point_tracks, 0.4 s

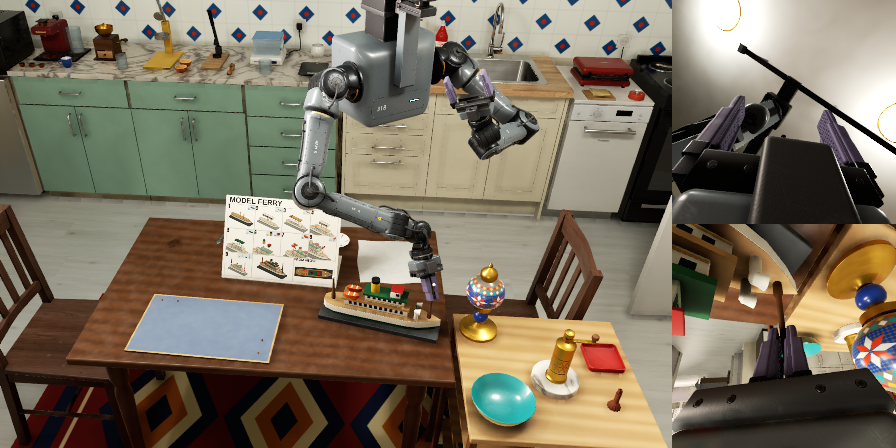R 302 227 1856, 23 97 6, 90 -24 37, 9. L 360 -405 1646, -43 -66 -61, 85 -7 -53, 94. Base. Camera 1379, 1 -83 -56
0: (422.6, 258.2, 1.849)
1: (427.3, 296.4, 1.850)
2: (435.0, 293.8, 1.861)
10: (476.5, 111.4, 1.719)
11: (484.1, 73.8, 1.616)
12: (444.8, 81.9, 1.676)
base: (0.000, 0.000, 0.000)

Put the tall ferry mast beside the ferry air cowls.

0: (422.3, 257.8, 1.849)
1: (427.8, 295.6, 1.853)
2: (433.2, 293.8, 1.861)
10: (476.4, 111.4, 1.720)
11: (484.0, 73.8, 1.617)
12: (444.7, 81.9, 1.677)
